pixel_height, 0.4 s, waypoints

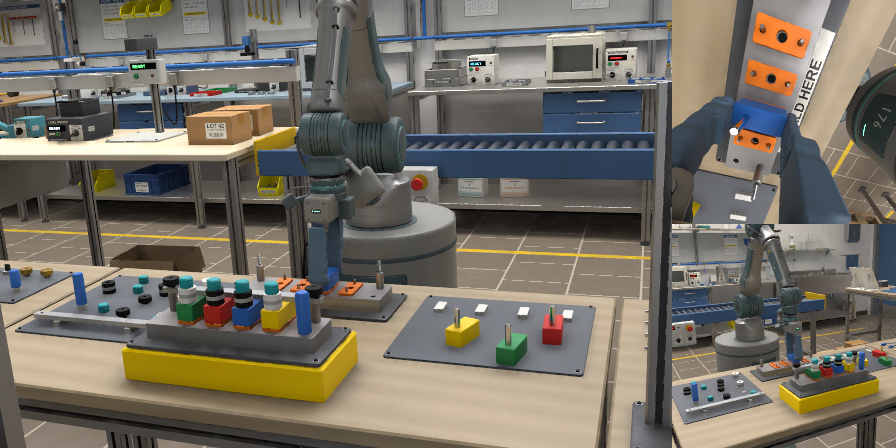R -35 443 1387, -1 100 1, 35 -1 94, 59. Base. Camera 496, -2 25 97, 100 6 0

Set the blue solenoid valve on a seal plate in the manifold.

R332269052500500500515 B500500500
